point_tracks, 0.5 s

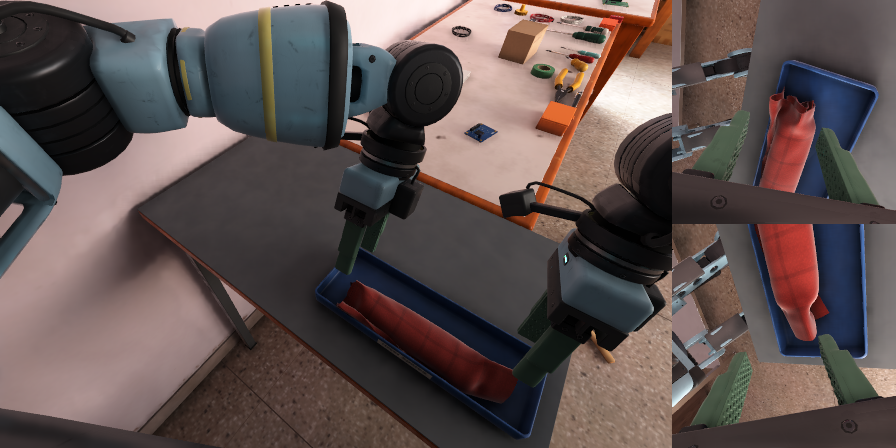R 205 131 326, -22 83 51, 53 -33 78, 58. L 29 36 405, -22 83 51, 53 -33 78, 58. Base. Head 8 50. Camera 444, 0 -64 -77
0: (605.6, 259.4, 0.265)
1: (528.0, 374.0, 0.295)
2: (531.0, 325.6, 0.356)
10: (385.2, 165.6, 0.345)
11: (370.5, 239.4, 0.436)
12: (342.2, 263.5, 0.375)
base: (0.000, 0.000, 0.000)
head: (0.143, 0.874)

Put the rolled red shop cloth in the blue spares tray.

0: (766.7, 187.3, 0.174)
1: (625.6, 364.8, 0.210)
2: (612.9, 281.2, 0.281)
10: (372.8, 67.9, 0.269)
11: (370.0, 172.5, 0.376)
12: (321.9, 204.1, 0.304)
